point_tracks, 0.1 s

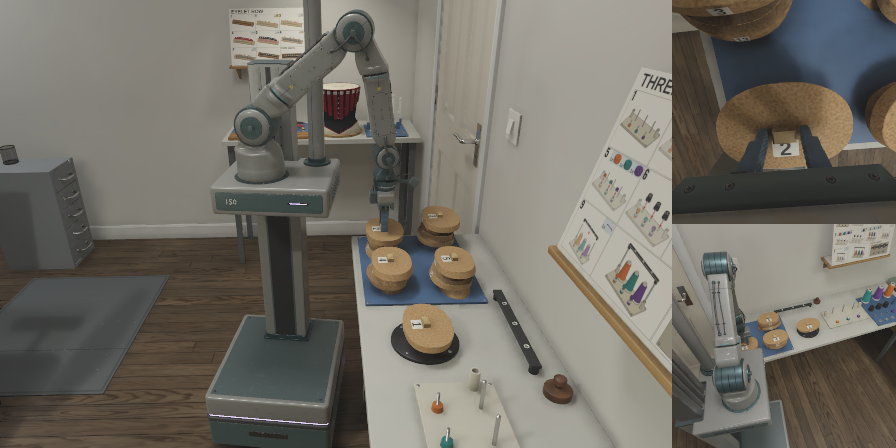R 148 2 1533, 1 90 43, 1 43 -90, 39. Base. Camera 740, -2 -91 -42
0: (383.8, 187.5, 1.482)
1: (381.7, 219.7, 1.560)
2: (383.6, 227.8, 1.507)
base: (0.000, 0.000, 0.000)

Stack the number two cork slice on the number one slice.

0: (383.8, 187.5, 1.483)
1: (382.0, 221.0, 1.551)
2: (383.3, 226.4, 1.516)
